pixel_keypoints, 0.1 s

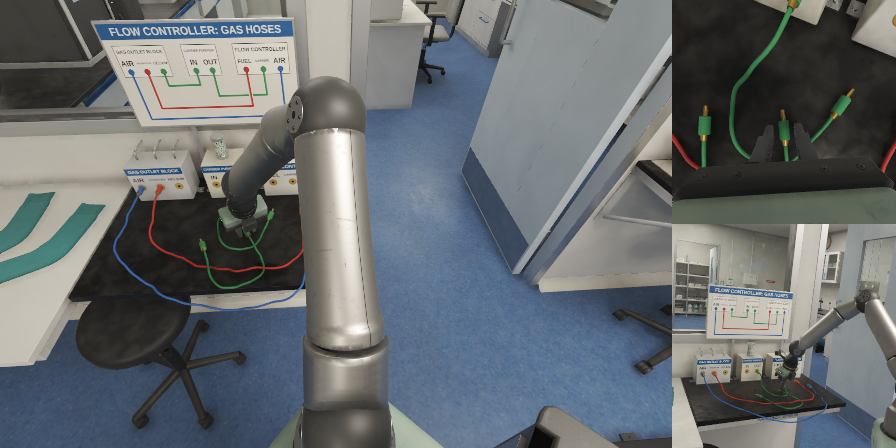R -251 16 896, -18 46 87, 85 -38 37, 28. Base. Camera 675, 0 -70 -71

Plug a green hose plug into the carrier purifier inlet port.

R407477508402514507418504507 B500500500
